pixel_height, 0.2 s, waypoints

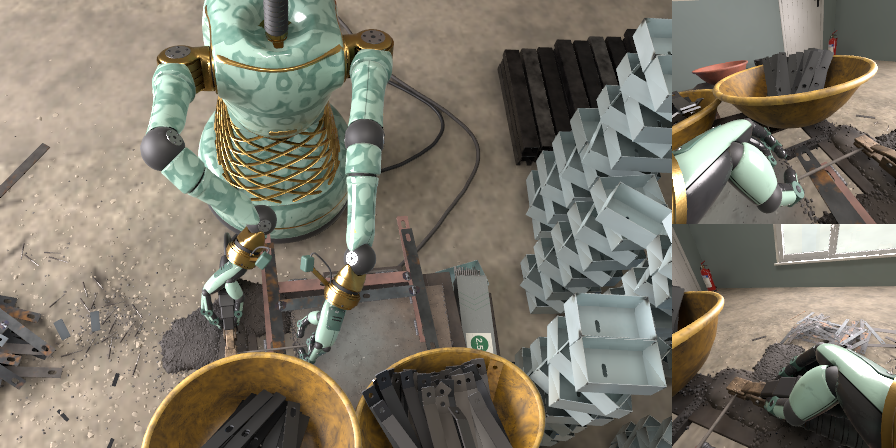R -133 1154 429, 20 68 -71, -98 13 -15, 16, tips 13 24 103, 17 50 104, 3 55 105. L 2 1147 384, -58 81 -7, -13 0 99, 9, tips 14 -24 90, 15 -54 92, 5 -37 62. Camera 1184, 5 87 48, 100 -6 0

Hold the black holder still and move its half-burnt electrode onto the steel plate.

R227320024505500501498t500499500i500501500m500501500 L298344038499500501499t500501499i500500500m500499500
